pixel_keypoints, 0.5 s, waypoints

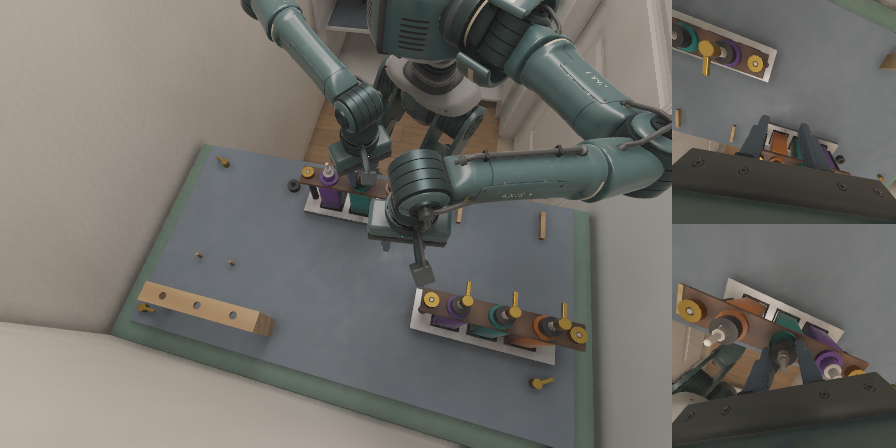R 54 -100 714, 9 40 91, -92 38 -7, 32. L 112 37 562, 10 39 91, -98 -10 15, 41. Base. Camera 783, -9 -39 -91

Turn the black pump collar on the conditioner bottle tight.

R523378502532439488517421515 L572487501547529500583534501 B500500500
